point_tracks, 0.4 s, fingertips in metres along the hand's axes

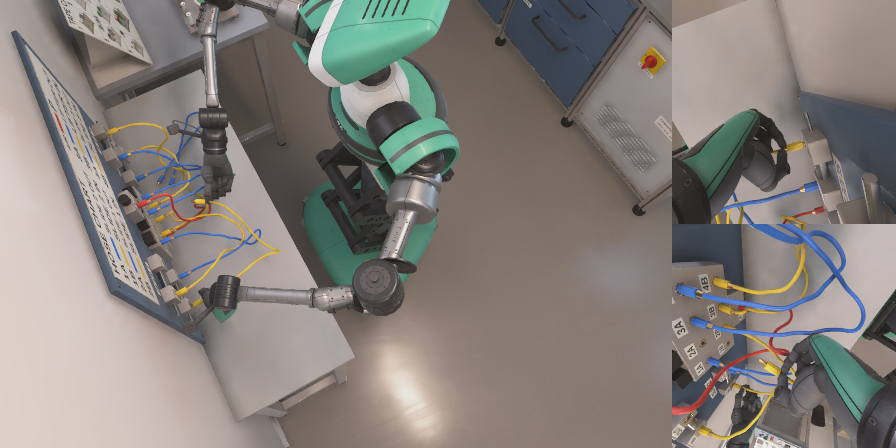R -329 -51 1350, -1 97 -23, -6 22 97, 0, tips 18 37 107, 19 52 109, 6 45 62, -10 43 55, -22 42 51. L -333 186 1309, -66 -24 71, -37 -72 -58, 0, tips 14 -39 107, 18 -55 109, 6 -46 62, -10 -43 55, -22 -42 50. Base. Camera 2209, -2 -36 -93
0: (211.4, 159.6, 1.377)
1: (207.7, 202.3, 1.340)
2: (209.0, 204.3, 1.359)
3 thumb: (0.018, 0.037, 0.107)
4 index: (0.019, 0.052, 0.109)
5 middle: (0.006, 0.045, 0.062)
6 ring: (-0.010, 0.043, 0.055)
7 little: (-0.022, 0.042, 0.051)
10: (227.2, 314.2, 1.224)
11: (200.8, 294.4, 1.303)
12: (205.0, 299.4, 1.315)
13 thumb: (0.014, -0.039, 0.107)
14 index: (0.018, -0.055, 0.109)
15 middle: (0.006, -0.046, 0.062)
16 ring: (-0.010, -0.043, 0.055)
17 little: (-0.022, -0.042, 0.050)
base: (0.000, 0.000, 0.000)

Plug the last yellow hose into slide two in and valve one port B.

0: (210.8, 160.2, 1.377)
1: (207.1, 203.0, 1.340)
2: (208.5, 205.0, 1.360)
3 thumb: (0.019, 0.049, 0.100)
4 index: (0.022, 0.040, 0.100)
6 ring: (-0.010, 0.043, 0.056)
7 little: (-0.022, 0.042, 0.050)
10: (220.6, 318.1, 1.217)
11: (194.0, 298.2, 1.296)
12: (198.2, 303.2, 1.308)
13 thumb: (0.021, -0.062, 0.090)
14 index: (0.024, -0.033, 0.091)
16 ring: (-0.010, -0.044, 0.054)
